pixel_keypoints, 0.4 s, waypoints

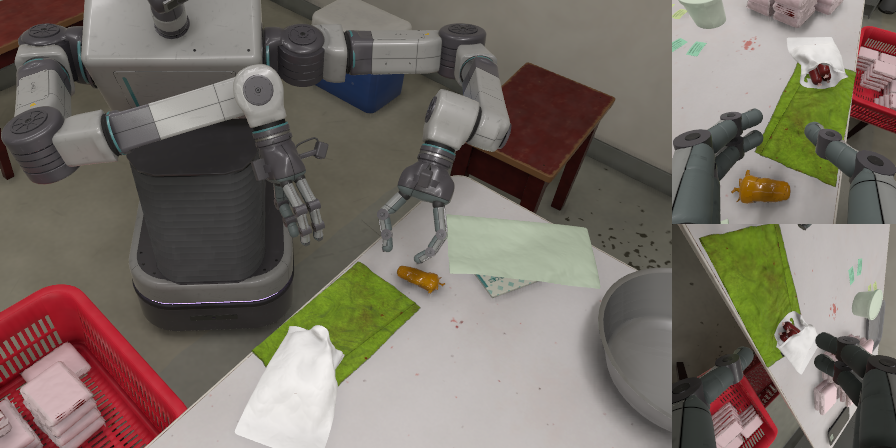R -56 12 1050, 27 94 22, 42 9 -90, 59, tips 0 -39 145, 12 38 146, -12 37 146. L 116 42 1079, -32 95 1, -92 -32 24, 40, tips 0 29 146, 12 -28 147, -12 -28 147. Camera 948, 4 -68 -73

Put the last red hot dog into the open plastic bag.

done
